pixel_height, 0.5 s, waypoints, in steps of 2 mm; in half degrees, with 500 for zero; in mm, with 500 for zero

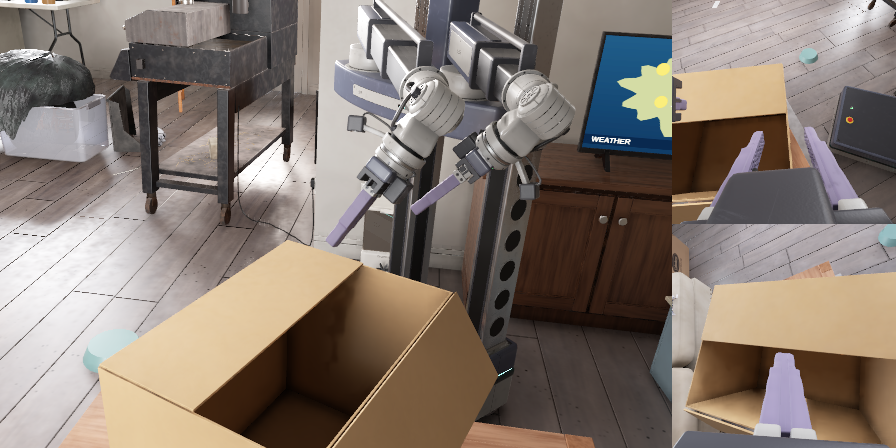R 17 407 825, -55 83 -7, 42 35 84, 0. L 165 386 930, -59 74 33, 50 0 87, 48. Camera 1382, 2 42 91, 100 -4 0

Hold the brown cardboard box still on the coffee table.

R333293438500500502501 L420253449502500502500
